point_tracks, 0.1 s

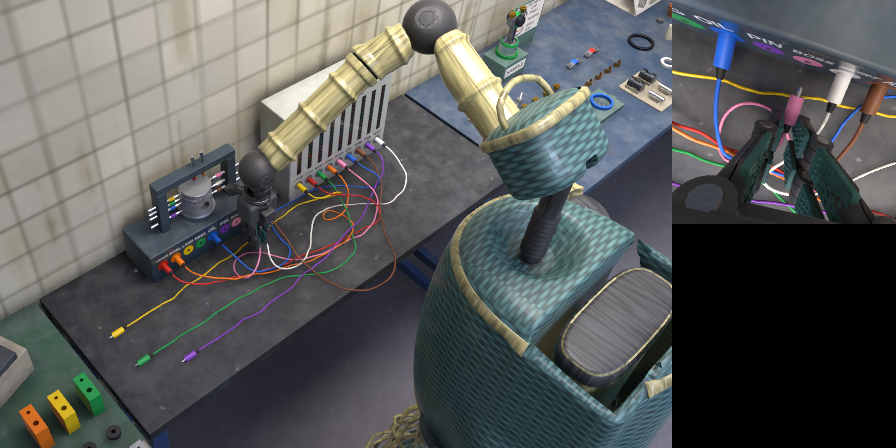R -195 30 1880, -10 64 76, 73 -48 50, 12. Base. Camera 2312, 7 -67 -74
0: (255.8, 202.6, 1.789)
1: (249.6, 238.5, 1.872)
2: (260.0, 232.1, 1.888)
base: (0.000, 0.000, 0.000)

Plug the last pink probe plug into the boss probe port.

0: (250.5, 198.4, 1.796)
1: (247.1, 235.1, 1.878)
2: (255.6, 229.7, 1.891)
